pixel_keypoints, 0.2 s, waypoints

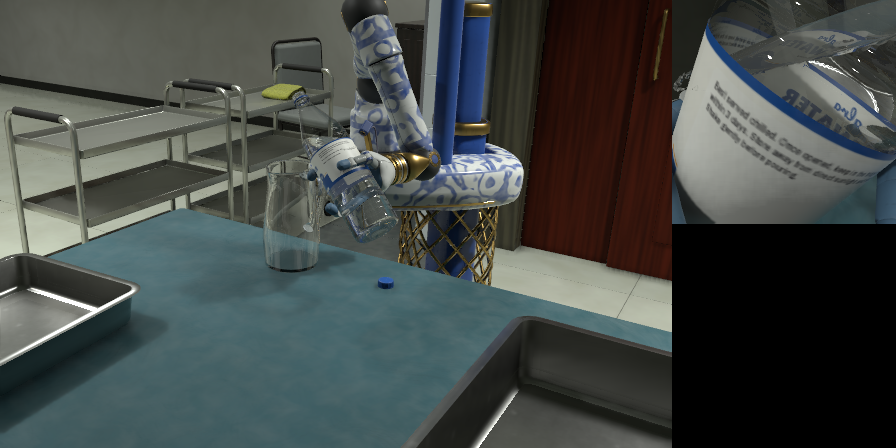R -14 -72 1284, -76 21 -62, -45 52 73, 78, tips 0 -60 146, 34 22 146, -36 21 146. Camera 587, 2 -94 -34

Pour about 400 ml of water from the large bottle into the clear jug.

R539420499502418504482456496t500524500i502480498m500483498
